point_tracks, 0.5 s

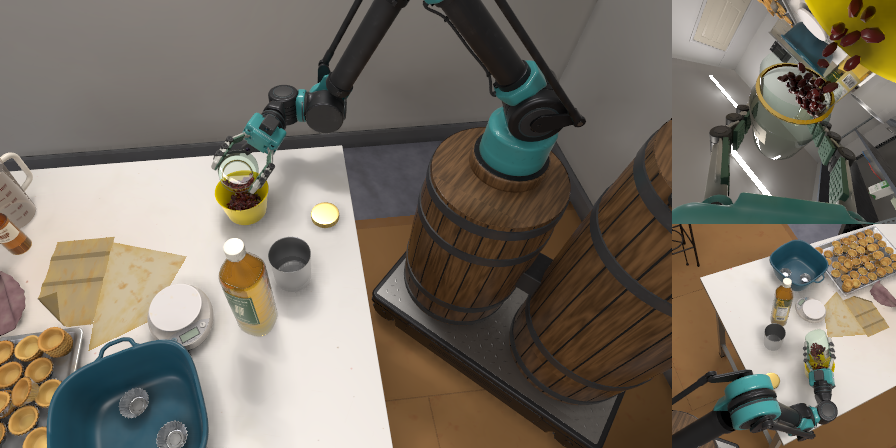R -204 -104 918, -31 72 -62, 83 53 19, 76. Camera 864, 0 -59 -81
0: (260.1, 137.8, 0.993)
1: (215.4, 159.7, 0.909)
2: (255.8, 185.2, 0.927)

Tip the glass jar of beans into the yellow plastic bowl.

0: (257.7, 134.1, 1.005)
1: (212.8, 148.0, 0.914)
2: (249.3, 168.9, 0.914)
